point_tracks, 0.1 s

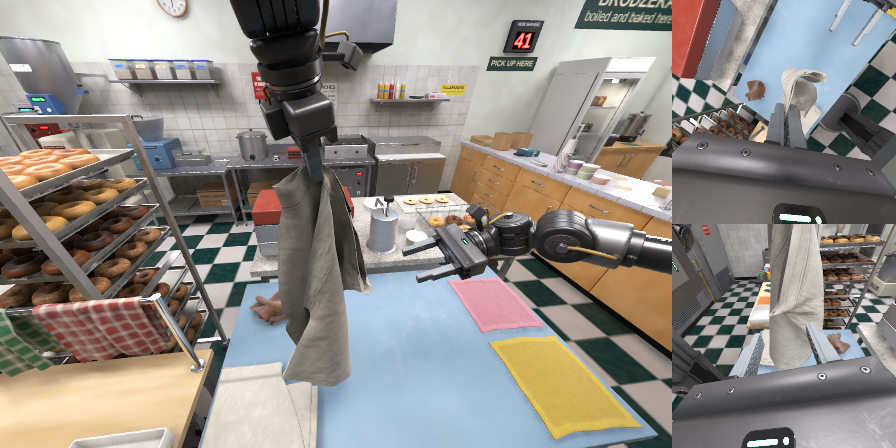R 168 84 478, -95 31 2, -19 -66 73, 59. L -34 -82 355, 11 62 78, 43 67 -60, 3. Base. Head -12 32. Camera 1662, 0 -85 -52
0: (468.1, 245.4, 0.475)
1: (422.7, 278.2, 0.449)
2: (405.8, 248.8, 0.506)
10: (295.1, 89.1, 0.262)
11: (316.6, 175.2, 0.348)
12: (311.1, 167.3, 0.362)
base: (0.000, 0.000, 0.000)
head: (-0.201, 0.551)

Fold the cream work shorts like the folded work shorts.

0: (483.4, 239.9, 0.471)
1: (438.6, 272.7, 0.445)
2: (419.8, 243.7, 0.503)
10: (296.5, 88.2, 0.262)
11: (317.6, 173.8, 0.349)
12: (311.8, 167.5, 0.361)
head: (-0.200, 0.551)
